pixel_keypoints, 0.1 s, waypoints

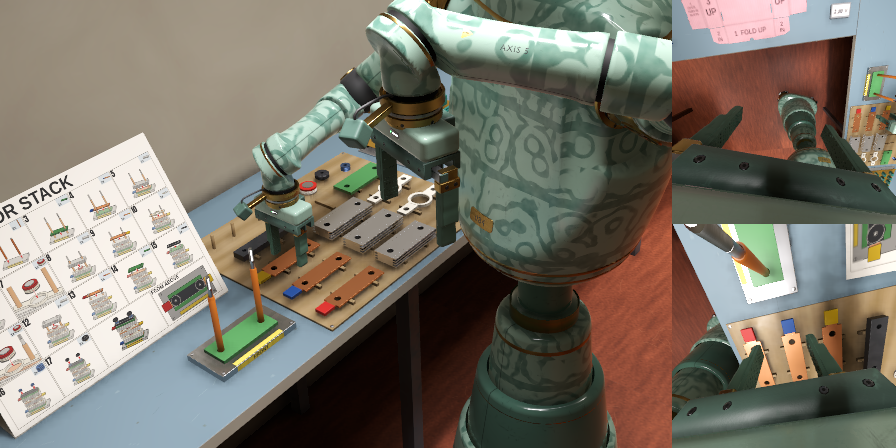R -91 57 1696, 7 84 54, -75 -31 58, 60. L 92 -16 1013, 8 84 54, -47 -45 76, 110. Base. Camera 1068, -8 -84 -54

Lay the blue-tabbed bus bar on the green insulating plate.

R478468553497553553470534550 L575339501550444500611518500 B500500500
